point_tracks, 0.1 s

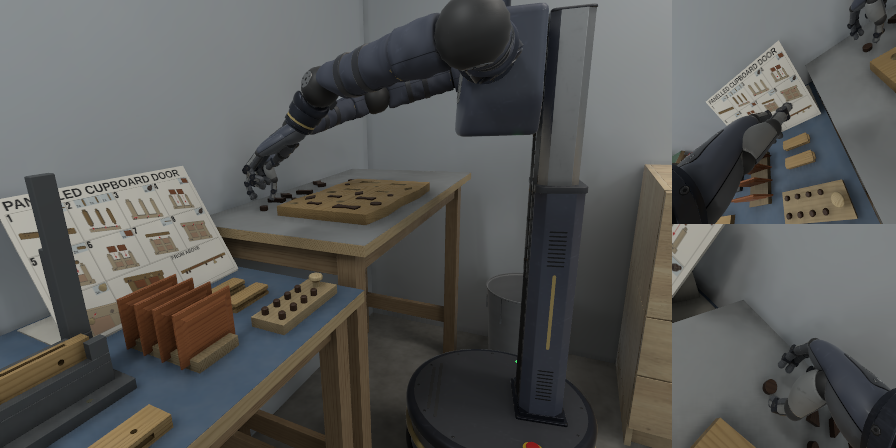R -219 -86 1258, 0 96 28, -96 -8 29, 44, tips 15 17 124, 23 76 126, 6 76 125, -10 41 66, -22 39 60. L -113 -73 876, 5 96 27, 95 3 -30, 0, tips 64 -96 80, 23 -81 105, 5 -84 111, -13 -78 106, -32 -69 91. Base. Camera 1133, -5 -96 -27
0: (259.4, 153.7, 1.224)
1: (271.3, 194.8, 1.249)
2: (251.9, 193.5, 1.267)
3: (0.015, 0.017, 0.124)
4: (0.023, 0.076, 0.126)
5: (0.006, 0.076, 0.125)
6: (-0.010, 0.041, 0.066)
7: (-0.022, 0.039, 0.060)
10: (275.5, 128.7, 0.844)
11: (285.0, 187.7, 0.873)
12: (276.2, 187.6, 0.879)
13: (0.064, -0.096, 0.080)
14: (0.023, -0.081, 0.105)
15: (0.005, -0.084, 0.111)
16: (-0.013, -0.078, 0.106)
17: (-0.032, -0.069, 0.091)
base: (0.000, 0.000, 0.000)

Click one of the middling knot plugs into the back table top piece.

0: (260.0, 157.9, 1.227)
1: (270.6, 198.7, 1.253)
2: (253.7, 197.6, 1.269)
3: (0.015, 0.022, 0.124)
4: (0.023, 0.071, 0.126)
5: (0.006, 0.072, 0.125)
10: (275.5, 128.7, 0.844)
11: (285.0, 187.8, 0.873)
12: (276.2, 187.7, 0.879)
13: (0.064, -0.097, 0.079)
15: (0.004, -0.084, 0.111)
17: (-0.032, -0.069, 0.092)
